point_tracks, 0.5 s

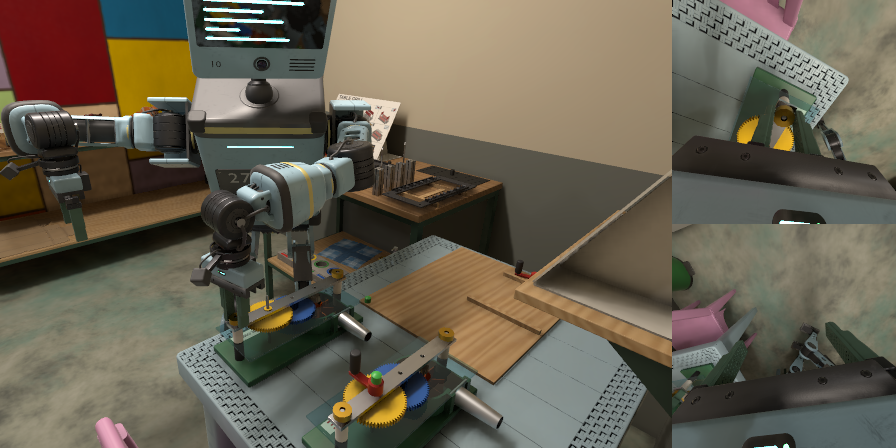R -568 4 900, -2 92 39, -65 -31 69, 110. L -187 174 777, -3 92 40, -83 -25 50, 26. Base. Camera 1308, 2 -92 -40
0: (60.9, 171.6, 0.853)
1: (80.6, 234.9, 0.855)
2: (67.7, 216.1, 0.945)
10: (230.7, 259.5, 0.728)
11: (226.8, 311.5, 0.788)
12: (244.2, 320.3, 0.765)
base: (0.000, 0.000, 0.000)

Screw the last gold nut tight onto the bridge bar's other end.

0: (60.8, 171.7, 0.853)
1: (80.5, 235.0, 0.855)
2: (67.7, 216.2, 0.945)
10: (230.7, 259.6, 0.728)
11: (220.1, 313.7, 0.781)
12: (250.9, 318.0, 0.772)
